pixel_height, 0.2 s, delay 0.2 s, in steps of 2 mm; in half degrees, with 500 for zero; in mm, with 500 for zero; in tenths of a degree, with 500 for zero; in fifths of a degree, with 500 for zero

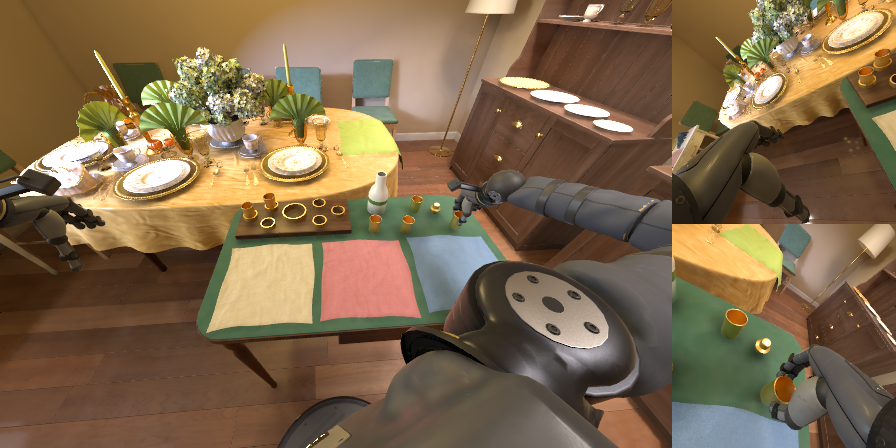R 400 497 530, 0 100 0, 23 0 97, 32, tips 15 22 124, 23 68 126, 6 69 125, -9 41 57, -21 41 52. L -489 335 286, 0 100 0, 39 0 -92, 96, tips 15 12 123, 21 -106 124, 4 -106 125, -13 -107 122, -28 -104 102. Base. Head -38 45. Camera 1357, 0 71 71, 100 0 0

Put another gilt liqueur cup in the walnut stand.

R464202459500499500485t502516497i499492498m500493498r499502499l500501499 L085240512 B500500500
